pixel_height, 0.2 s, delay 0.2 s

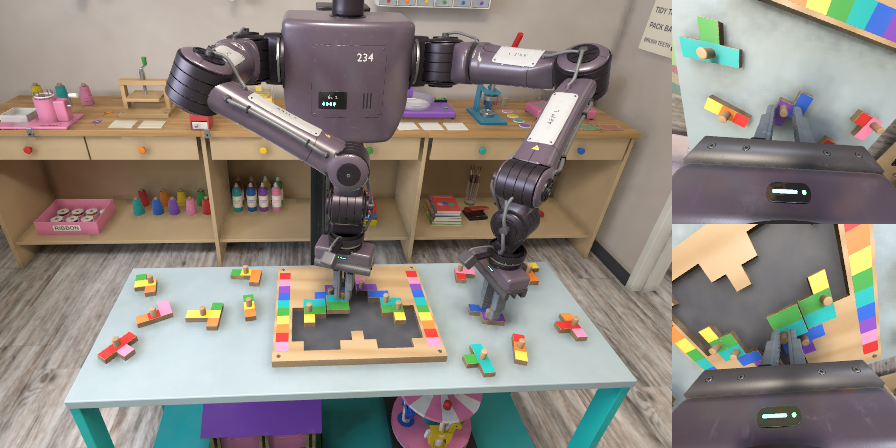R 33 605 700, 0 100 1, -96 0 28, 10. L 332 616 674, 0 100 1, -25 -1 97, 25. Base. Camera 651, 2 53 85, 100 -3 0

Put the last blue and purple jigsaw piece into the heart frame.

R341295034500500500490 L488310027500500500475 B500500500
